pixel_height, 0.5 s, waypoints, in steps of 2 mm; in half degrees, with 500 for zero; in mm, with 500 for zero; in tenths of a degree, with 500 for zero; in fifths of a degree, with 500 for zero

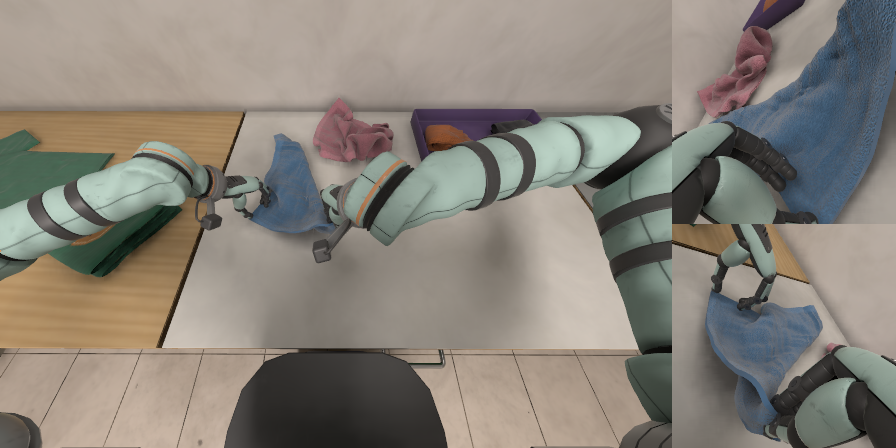R -1 353 220, 0 100 0, -43 0 90, 0, tips 11 35 104, 18 39 105, 4 40 105. L -179 414 297, 0 100 0, -63 0 -78, 30, tips 13 -18 105, 18 -61 106, 3 -61 106. Base. Head 0 45. Camera 1264, 0 85 53, 100 0 0

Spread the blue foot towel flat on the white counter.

R334222456500500500500t509538474i495474483m501486491 L257209422500500500501t500501500i500500500m500500500 B500500500 E500500
